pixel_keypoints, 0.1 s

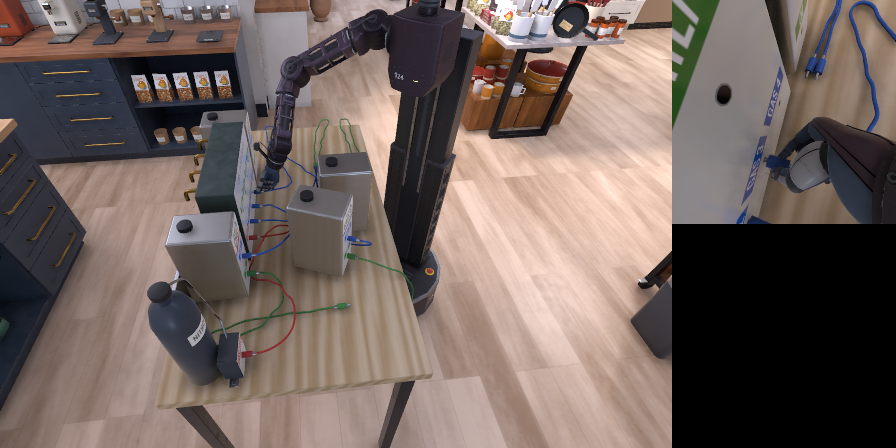R -294 -126 1382, -49 87 -8, -2 7 100, 2, tips 11 31 104, 13 52 105, 6 38 52, -8 36 47, -18 35 43. Base. Camera 1830, 0 -70 -71

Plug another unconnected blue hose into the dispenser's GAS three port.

R438409500422448504422450495t504524488i505473487m500500501r500500500l500500500 B500500500
